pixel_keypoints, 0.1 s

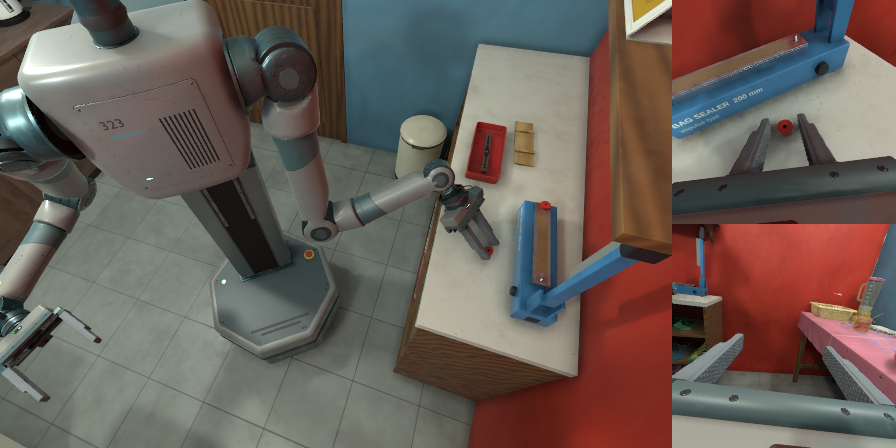R -605 322 742, 87 43 -24, -49 75 -45, 128. L 421 67 902, 62 74 26, -63 67 -39, 44. Base. Camera 841, -6 -54 -84

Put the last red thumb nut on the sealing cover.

R200670500 L628488503645548503656524503 B500500500
